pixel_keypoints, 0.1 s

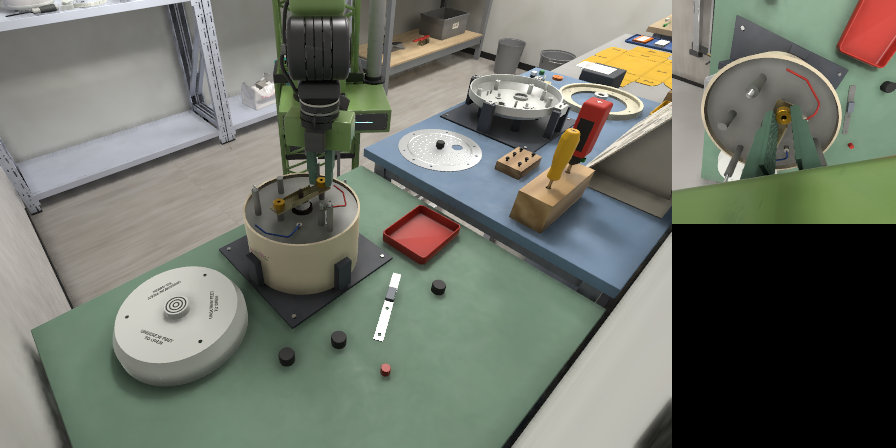R -27 -75 746, -1 76 65, 98 13 -15, 18. Base. Camera 585, 0 -75 -66

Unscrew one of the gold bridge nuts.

R483352501472436505497444496 B500500500
